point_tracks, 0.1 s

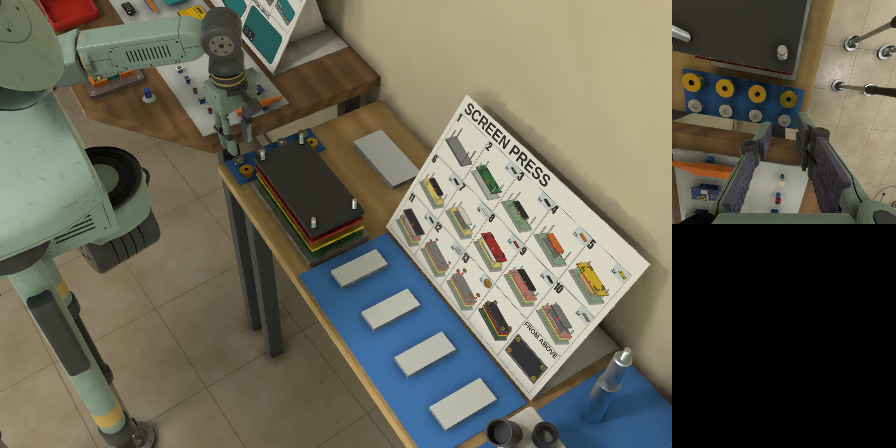R -194 -170 1473, 1 64 77, -76 50 -41, 31. Camera 1099, -1 -64 -77
0: (229.5, 89.3, 1.381)
1: (247.0, 130.9, 1.484)
2: (225.8, 142.7, 1.462)

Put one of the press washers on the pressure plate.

0: (227.8, 95.5, 1.397)
1: (245.3, 135.9, 1.500)
2: (224.3, 147.7, 1.479)
